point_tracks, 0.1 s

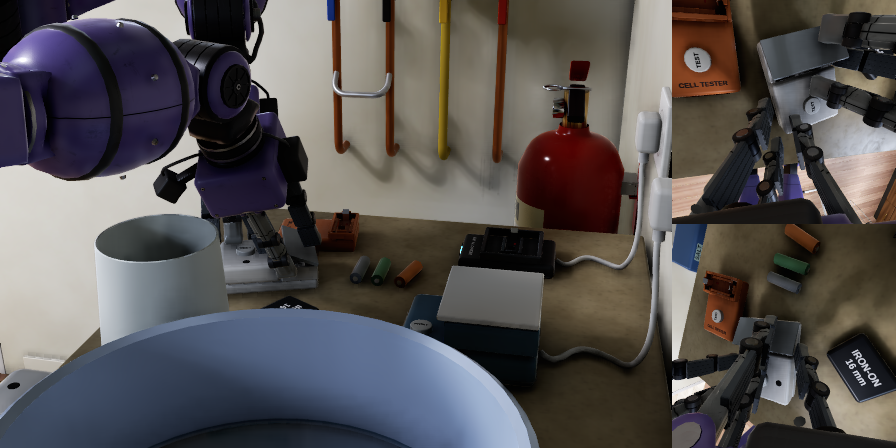R -58 28 996, 25 64 72, -2 75 -66, 29. L -123 3 1065, 5 99 9, 8 8 -99, 17. Camera 458, -2 -92 -38
0: (248.1, 174.4, 0.910)
1: (284.3, 231.4, 1.012)
2: (281.6, 265.1, 0.980)
10: (225.8, 124.6, 1.054)
11: (231.9, 226.9, 1.047)
12: (232.8, 224.2, 1.083)

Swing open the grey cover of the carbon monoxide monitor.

0: (230.7, 181.0, 0.918)
1: (280.2, 237.0, 1.015)
2: (280.9, 266.9, 0.983)
10: (226.5, 128.9, 1.056)
11: (231.7, 231.2, 1.050)
12: (232.6, 228.1, 1.086)
